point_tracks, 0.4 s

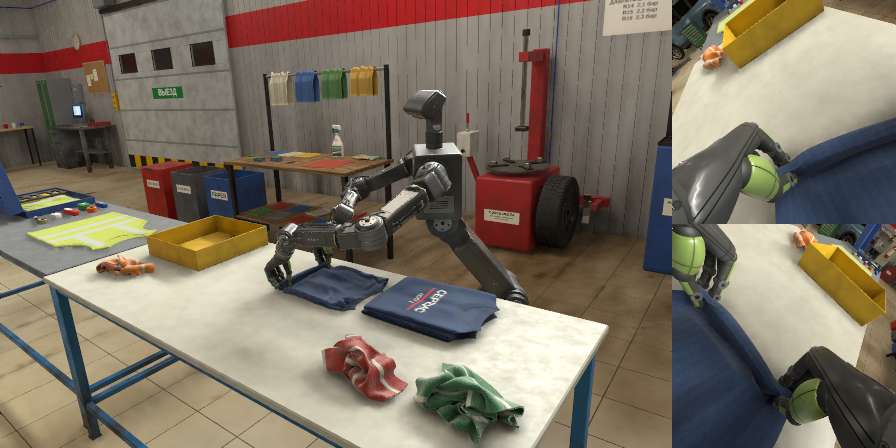R -44 164 1919, 14 98 15, -90 7 42, 4, tips 15 33 125, 20 53 126, 1 51 126, -13 49 123, -28 49 109. L -182 215 1783, 25 93 28, 79 -2 -61, 2, tips 17 -32 125, 21 -49 125, 8 -49 126, -12 -48 122, -28 -49 110. Base. Camera 729, -6 -96 -29
0: (318.9, 235.1, 1.901)
1: (326.3, 265.3, 1.914)
2: (320.7, 265.5, 1.924)
3: (0.015, 0.033, 0.125)
4: (0.020, 0.053, 0.126)
5: (0.001, 0.051, 0.126)
6: (-0.013, 0.049, 0.123)
7: (-0.028, 0.049, 0.109)
10: (274.8, 252.5, 1.749)
11: (286.5, 283.1, 1.776)
12: (281.9, 282.8, 1.789)
13: (0.017, -0.032, 0.125)
14: (0.021, -0.049, 0.125)
15: (0.008, -0.049, 0.126)
16: (-0.012, -0.048, 0.122)
17: (-0.028, -0.049, 0.110)
base: (0.000, 0.000, 0.000)

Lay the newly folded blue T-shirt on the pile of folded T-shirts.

0: (320.8, 231.5, 1.891)
1: (327.3, 261.9, 1.906)
2: (322.6, 262.0, 1.914)
3: (0.020, 0.073, 0.105)
4: (0.019, 0.029, 0.115)
5: (0.005, 0.038, 0.120)
6: (-0.013, 0.047, 0.122)
10: (276.6, 248.7, 1.737)
11: (287.6, 279.6, 1.766)
12: (283.5, 279.2, 1.778)
13: (0.019, -0.070, 0.106)
14: (0.018, -0.028, 0.114)
15: (0.005, -0.039, 0.120)
16: (-0.012, -0.047, 0.122)
base: (0.000, 0.000, -0.001)
